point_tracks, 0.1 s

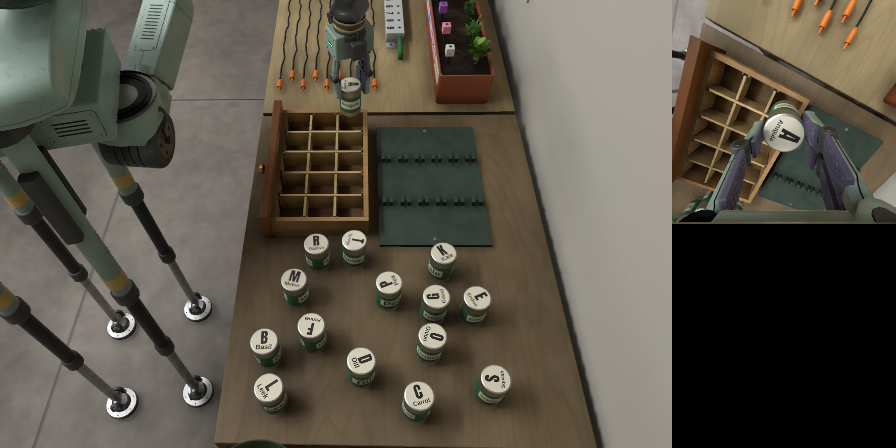R 31 -300 1157, 3 58 82, 91 -36 22, 46. Base. Camera 930, -3 -58 -82
0: (348.7, 37.1, 1.059)
1: (335.4, 89.4, 1.150)
2: (363.0, 80.1, 1.165)
base: (0.000, 0.000, 0.000)

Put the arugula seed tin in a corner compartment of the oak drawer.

0: (349.0, 40.0, 1.064)
1: (336.5, 91.5, 1.155)
2: (362.5, 82.8, 1.168)
